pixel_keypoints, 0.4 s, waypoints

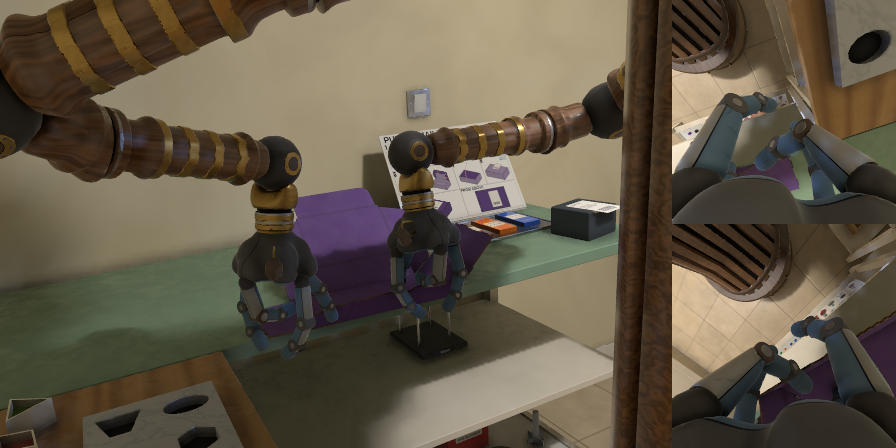R 179 150 1036, 16 99 6, -33 0 94, 88, tips 0 34 122, 27 0 179, 0 142 159, -27 0 179. L -96 188 885, -1 99 13, -63 10 -77, 86, tips 0 -35 122, 28 0 179, 0 -140 161, -28 0 179. Base. Camera 1299, -9 -96 -25

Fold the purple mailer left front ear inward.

R585528507609627510585620494t500500500i500500500m499494504r500500500 L432563514408685516454662510t500500500i500500500m500500501r500500500 B500500500
